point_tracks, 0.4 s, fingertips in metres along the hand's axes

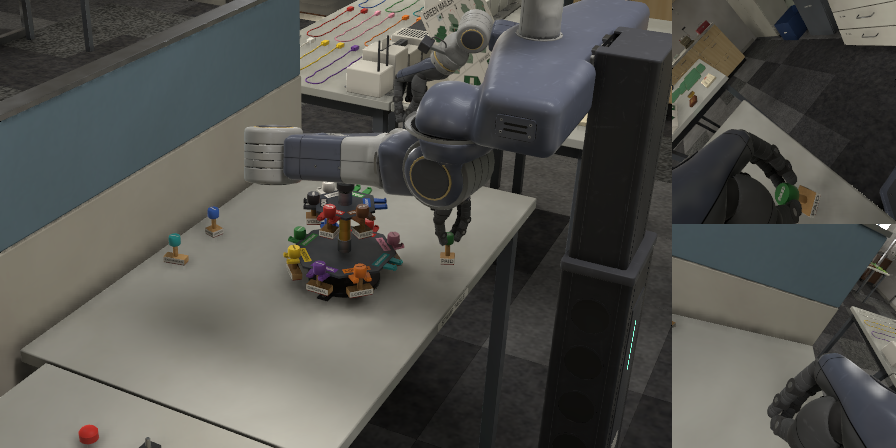R 142 -223 2077, -20 93 30, -67 -36 65, 0, tips 15 42 124, 24 50 125, 6 51 125, -10 41 61, -21 41 55. L 217 23 1914, -1 88 47, -74 31 -60, 16, tips 16 -32 124, 24 -60 125, 6 -65 125, -10 -40 61, -21 -40 55. Base. Camera 1005, 1 -88 -47
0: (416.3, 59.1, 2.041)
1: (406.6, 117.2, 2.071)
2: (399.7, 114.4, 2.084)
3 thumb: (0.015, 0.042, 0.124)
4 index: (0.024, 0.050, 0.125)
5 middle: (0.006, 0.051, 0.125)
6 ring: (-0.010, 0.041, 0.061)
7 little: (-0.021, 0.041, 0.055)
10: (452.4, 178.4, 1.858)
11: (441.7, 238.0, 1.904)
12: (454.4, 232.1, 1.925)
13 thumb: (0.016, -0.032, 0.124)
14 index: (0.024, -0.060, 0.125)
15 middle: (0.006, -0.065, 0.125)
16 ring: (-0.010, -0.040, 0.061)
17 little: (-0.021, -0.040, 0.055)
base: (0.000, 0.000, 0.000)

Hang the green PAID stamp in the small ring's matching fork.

0: (416.3, 59.0, 2.041)
1: (406.6, 117.1, 2.071)
2: (399.7, 114.3, 2.084)
3 thumb: (0.015, 0.045, 0.123)
4 index: (0.023, 0.048, 0.125)
5 middle: (0.006, 0.050, 0.124)
6 ring: (-0.010, 0.041, 0.060)
7 little: (-0.021, 0.040, 0.054)
10: (452.8, 172.5, 1.852)
11: (444.8, 231.2, 1.902)
12: (452.2, 227.8, 1.915)
13 thumb: (0.016, -0.042, 0.121)
14 index: (0.023, -0.057, 0.124)
15 middle: (0.006, -0.059, 0.123)
16 ring: (-0.009, -0.041, 0.057)
17 little: (-0.021, -0.041, 0.052)
